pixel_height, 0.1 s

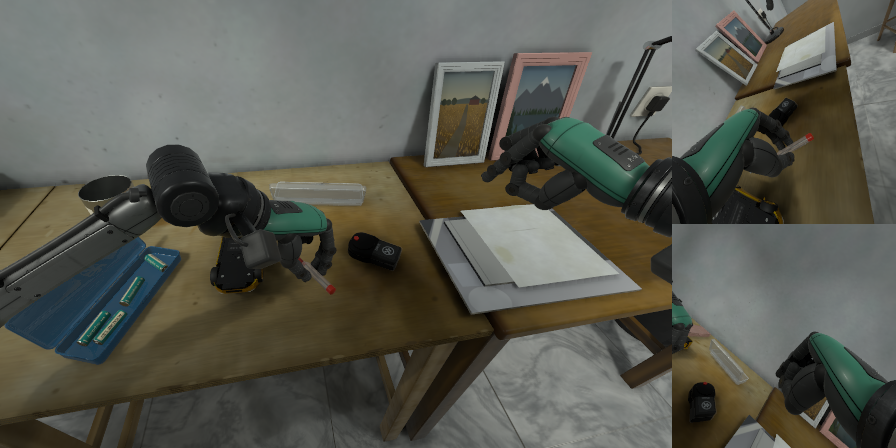R 207 202 325, -39 71 59, -39 -71 59, 0, tips 21 44 80, 17 48 125, 6 43 75, -10 40 66, -22 39 60. L -25 343 281, 12 99 -1, -76 8 -65, 7, tips 15 -36 124, 23 -57 125, 6 -58 125, -10 -43 56, -22 -42 51. Base. Head -6 25. Camera 416, 2 67 74, 100 -3 0

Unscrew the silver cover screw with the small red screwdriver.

R492175214t500501500i500499500m500500500r500500500l500499501 L315278055503516511493t501484495i499507497m499508496r500500500l501500501 B500500500 E500500
